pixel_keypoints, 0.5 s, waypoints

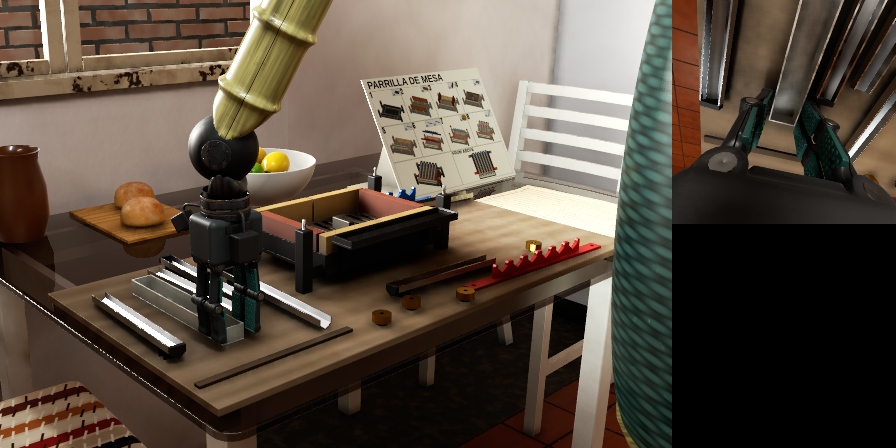R -141 126 1092, -1 96 30, 74 -19 64, 40. Base. Camera 515, 2 -95 -30

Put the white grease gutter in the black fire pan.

R386512495376648501403635490 B500500500
